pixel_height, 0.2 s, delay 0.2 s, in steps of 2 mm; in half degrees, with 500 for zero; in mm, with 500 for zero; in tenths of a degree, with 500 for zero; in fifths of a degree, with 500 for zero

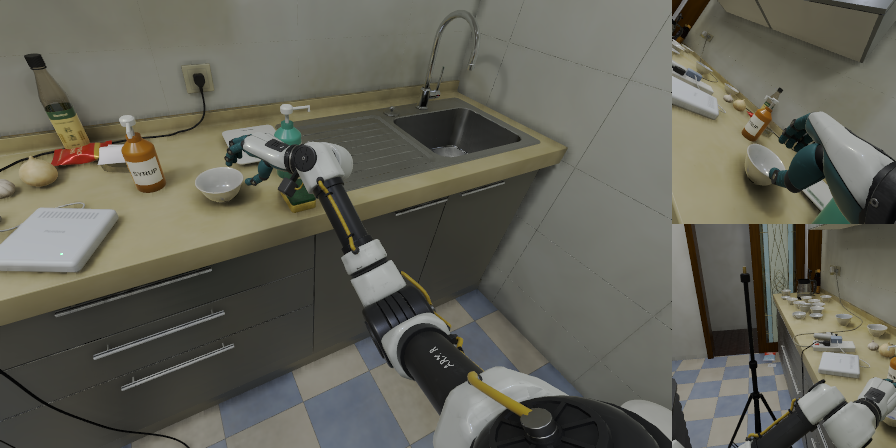R -187 399 621, -61 74 28, -66 -67 33, 40, tips 15 19 124, 21 74 125, 4 74 125, -12 75 122, -27 77 109. Base. Head -38 37. Camera 1383, 4 66 75, 100 -5 0

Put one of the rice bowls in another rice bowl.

R237171486501504499499t499500500r500500500l500500500 B500500500
